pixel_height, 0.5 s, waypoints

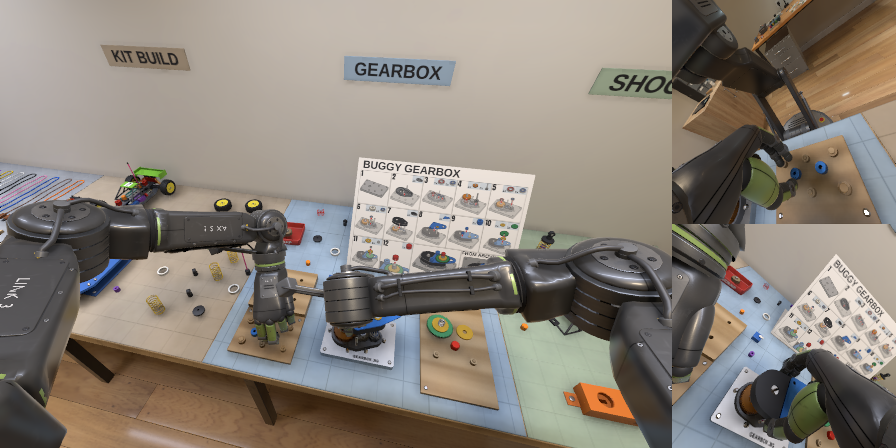R 36 525 333, 4 100 -1, 24 0 97, 61, tips 16 7 124, 24 82 125, 7 84 125, -10 43 56, -22 41 51. L -136 575 331, 2 100 1, -11 0 99, 24, tips 15 -27 124, 24 -66 125, 6 -66 126, -10 -40 66, -21 -39 60. Base. Camera 627, 0 65 76, 100 0 0

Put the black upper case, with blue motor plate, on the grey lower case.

R352314095500500500485t501530496i499484498m499485497r500500500l500500500 L271326051500500500501t500500500i500500500m500500500r500500500l500500500 B500500500
